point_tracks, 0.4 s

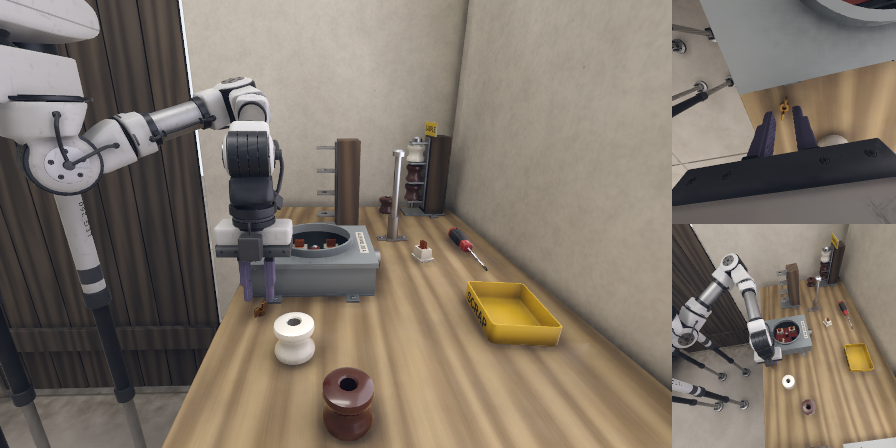R -126 112 548, -2 94 33, 100 0 4, 24. Base. Camera 330, 1 -94 -33
0: (253.3, 222.3, 0.508)
1: (244.7, 291.3, 0.547)
2: (271.6, 291.1, 0.549)
base: (0.000, 0.000, 0.000)

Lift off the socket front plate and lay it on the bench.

0: (241.2, 174.6, 0.486)
1: (238.7, 249.7, 0.535)
2: (278.7, 248.8, 0.517)
